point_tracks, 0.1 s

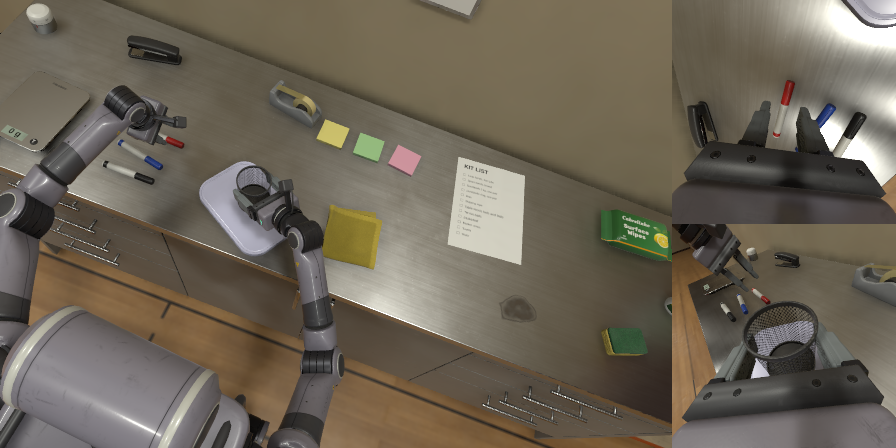R -194 -87 1106, -62 -55 56, 78 -49 39, 79. L -430 -230 1156, 0 6 100, -34 94 -6, 38. Camera 1089, 16 -43 -89
0: (281.5, 213.5, 1.039)
1: (235.3, 196.0, 1.086)
2: (270.7, 176.9, 1.125)
10: (142.3, 116.6, 1.036)
11: (158.0, 141.4, 1.154)
12: (166.5, 119.8, 1.157)

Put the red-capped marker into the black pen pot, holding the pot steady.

0: (275.6, 215.6, 1.061)
1: (230.8, 198.8, 1.108)
2: (263.4, 180.0, 1.145)
10: (142.3, 116.6, 1.036)
11: (158.1, 141.4, 1.154)
12: (166.5, 119.8, 1.157)
